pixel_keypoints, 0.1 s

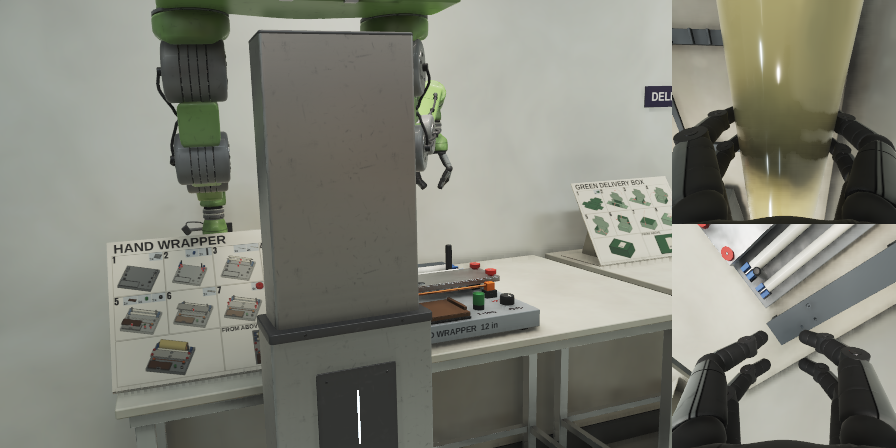R 285 -118 1647, 4 99 15, -96 0 29, 34, tips 19 -25 147, 18 25 147, -18 25 146, -18 -25 146. L -338 132 1595, 4 99 15, -23 -14 96, 92, tips 18 55 147, 18 -53 147, -18 -53 147, -18 55 147. Base. Camera 462, -4 -99 -15

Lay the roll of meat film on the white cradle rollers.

R594378499606439498584439500i500500500m500500500r500500500 L379494498382551494383561503t500469498i500549491m500549491r500448490 B500500500
